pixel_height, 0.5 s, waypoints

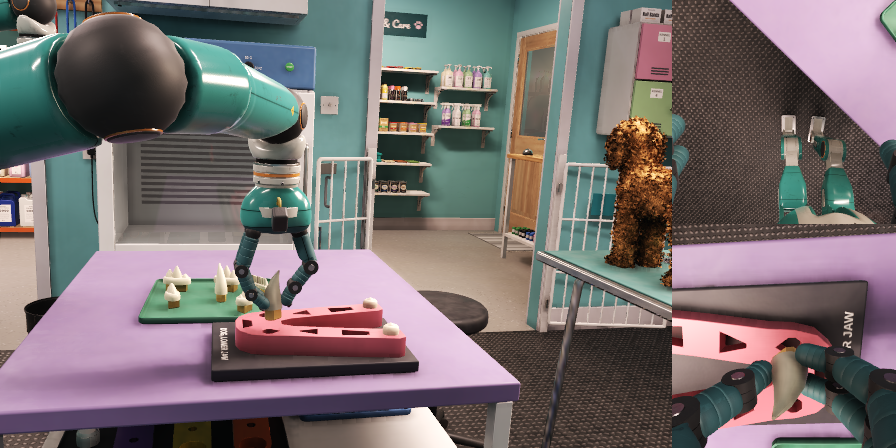R -70 237 739, 1 100 1, -98 1 -21, 14, tips 0 -15 145, 12 16 146, -12 17 146. L -536 65 1074, 0 100 0, 78 0 -62, 126, tips 0 75 145, 12 -74 147, -12 -74 147. Camera 332, 1 18 98, 100 -4 0

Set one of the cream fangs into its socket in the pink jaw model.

R273301086501503504486t500512495i500491497m500489496 L040138267500500500500
